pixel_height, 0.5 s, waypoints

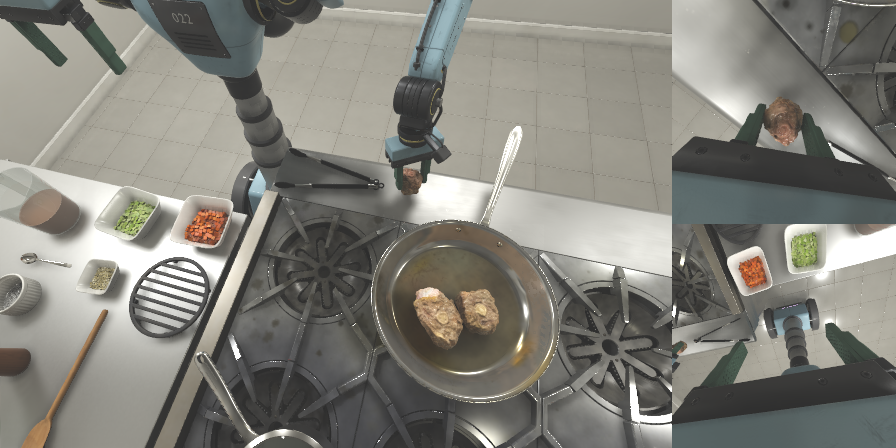R -430 297 451, 0 100 0, -96 0 27, 110. L 127 623 406, 6 97 -22, -97 0 -26, 50. Camera 666, -7 90 43, 100 8 0

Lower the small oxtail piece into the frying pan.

R084059369 L420179116500500500496
